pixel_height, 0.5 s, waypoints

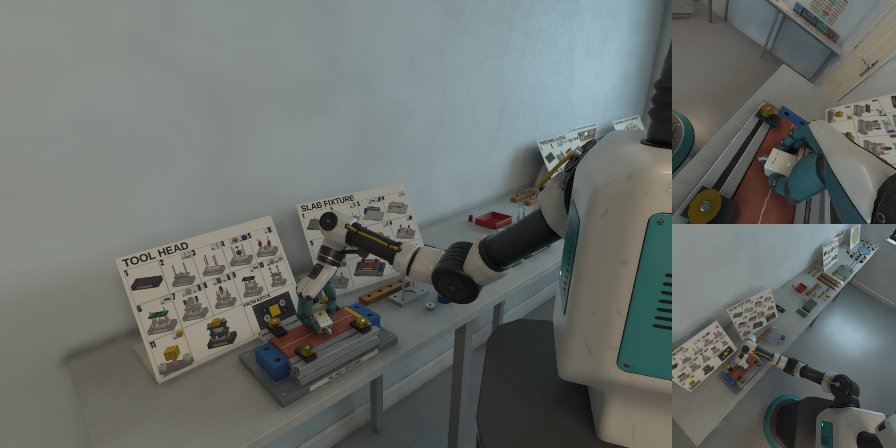R -59 574 887, 8 99 -7, -79 2 -61, 28, tips 18 25 124, 24 68 125, 6 68 125, -10 43 56, -22 42 51. Base. Camera 664, -1 35 94, 100 4 0

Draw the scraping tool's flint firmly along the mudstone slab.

R320320091500500500485t503530489i497485496m500486494r499500500l500500500 B500500500
